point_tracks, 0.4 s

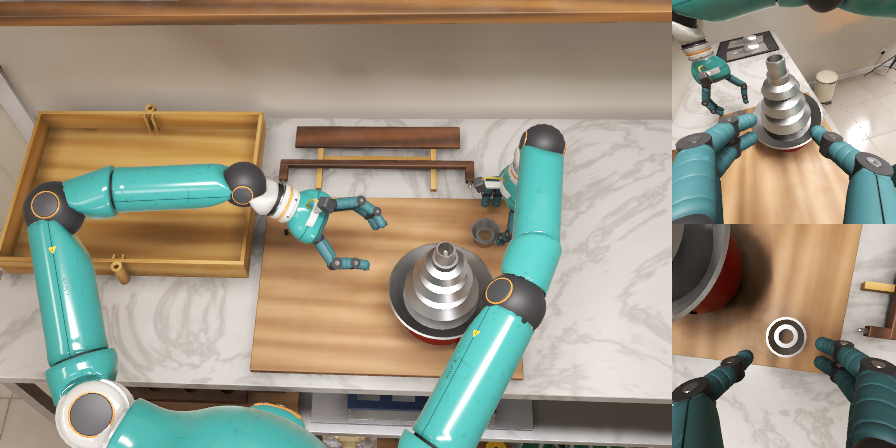R 305 -8 1525, -15 52 84, -12 -86 50, 67, tips 0 -43 145, 12 42 146, -12 41 146. L 54 32 1351, 86 40 32, -31 90 -30, 58, tips 0 38 145, 12 -37 146, -12 -38 147. Base. Camera 2282, -7 -50 -86
0: (517.6, 183.4, 1.424)
1: (501.1, 238.7, 1.503)
2: (490.7, 199.4, 1.547)
3: (0.000, -0.043, 0.145)
4: (0.012, 0.042, 0.146)
5: (-0.012, 0.041, 0.146)
10: (305.2, 212.8, 1.313)
11: (360.4, 263.3, 1.339)
12: (374.3, 221.1, 1.363)
13: (0.000, 0.038, 0.145)
14: (0.012, -0.037, 0.146)
15: (-0.012, -0.038, 0.147)
base: (0.000, 0.000, 0.000)

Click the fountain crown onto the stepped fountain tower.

0: (516.7, 184.0, 1.426)
1: (500.3, 239.3, 1.505)
2: (489.8, 199.9, 1.550)
5: (-0.012, 0.042, 0.146)
10: (304.0, 212.8, 1.315)
11: (358.9, 263.4, 1.341)
12: (373.0, 221.4, 1.364)
14: (0.012, -0.038, 0.146)
15: (-0.012, -0.037, 0.147)
